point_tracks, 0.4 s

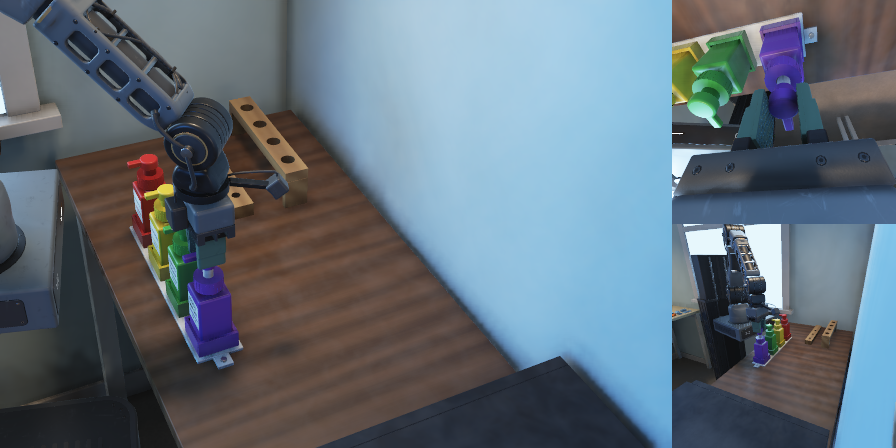R -177 36 1221, -4 78 62, 44 57 -70, 27. Base. Camera 1728, 5 -79 -62
0: (200.8, 177.7, 1.147)
1: (200.0, 239.2, 1.237)
2: (211.4, 259.3, 1.205)
base: (0.000, 0.000, 0.000)

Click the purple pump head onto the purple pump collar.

0: (200.8, 180.6, 1.150)
1: (201.4, 244.1, 1.236)
2: (210.1, 259.5, 1.212)
